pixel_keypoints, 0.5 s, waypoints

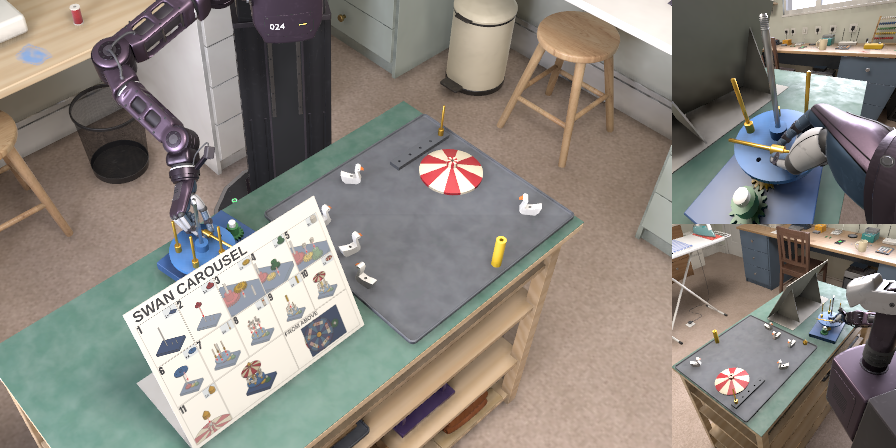R -277 16 1779, 58 77 28, -55 62 -56, 3, tips 13 28 104, 13 50 106, 6 37 58, -8 34 52, -17 33 47. Base. Camera 2197, 0 -68 -74

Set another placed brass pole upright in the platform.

R332431496370493492365501494t500504499i501494498m500500498r500500498l500501499 B500500500
